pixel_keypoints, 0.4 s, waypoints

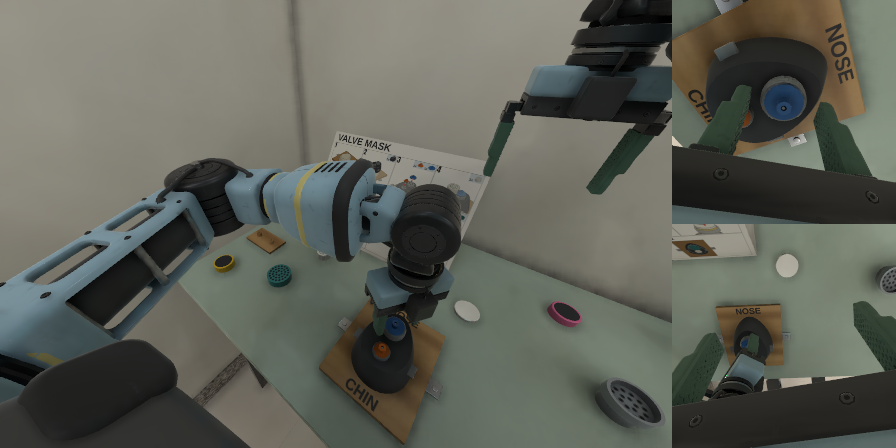R 280 -68 306, 0 80 60, 89 27 -37, 110. L 102 165 380, 0 80 60, 96 -17 22, 55. Base. Camera 444, 0 -80 -60

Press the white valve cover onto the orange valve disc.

R764265500 L573565485577630487540646489 B500500500
